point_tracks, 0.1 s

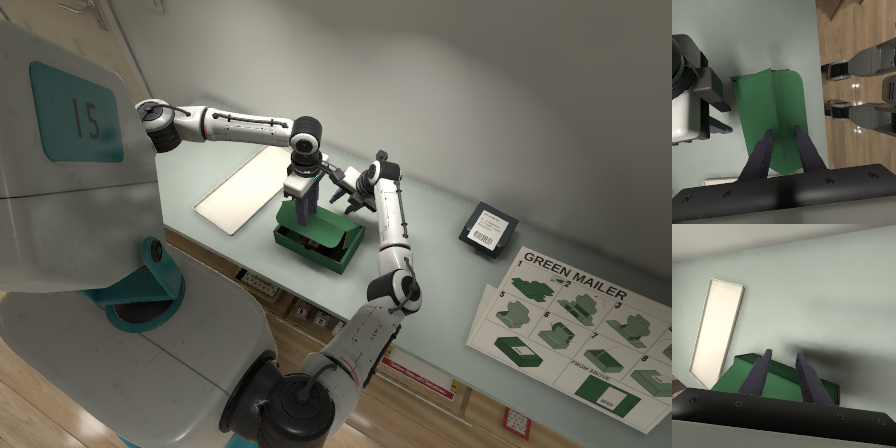R 15 -58 1136, -38 23 90, 80 57 19, 44. L -73 -24 999, -5 61 79, -47 68 -56, 38. Base. Camera 1776, 2 -56 -83
0: (357.8, 191.1, 1.028)
1: (331.4, 197.0, 1.129)
2: (348.7, 209.7, 1.142)
10: (306.1, 181.4, 0.904)
11: (300.7, 221.4, 0.983)
12: (312.3, 206.3, 1.015)
base: (0.000, 0.000, 0.000)

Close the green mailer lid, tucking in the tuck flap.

0: (350.4, 197.4, 1.041)
1: (325.1, 202.7, 1.143)
2: (342.3, 215.2, 1.155)
10: (304.3, 186.1, 0.905)
11: (300.3, 224.3, 0.989)
12: (311.7, 208.5, 1.019)
